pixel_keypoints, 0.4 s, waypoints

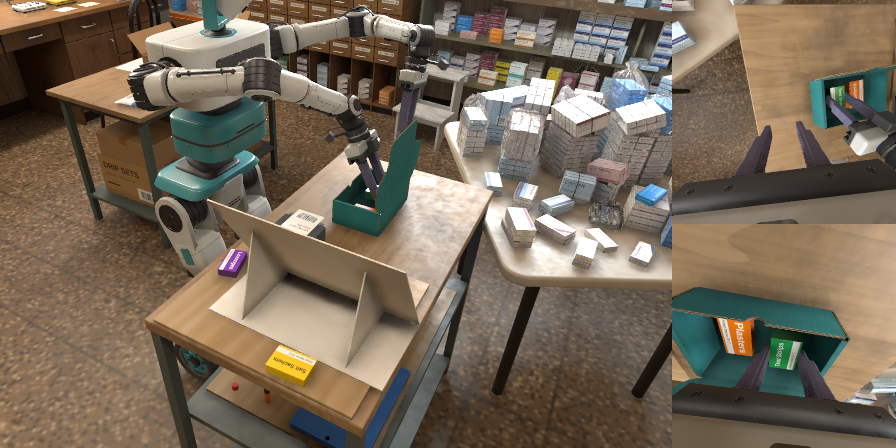R 129 -96 1462, 38 85 36, 44 -51 74, 49. L 212 -303 1542, -12 90 41, -45 32 -84, 45. Base. Camera 811, 3 -81 -58

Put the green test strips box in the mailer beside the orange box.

R527405508538466511546452506 L575293500564354500571349500 B500500500
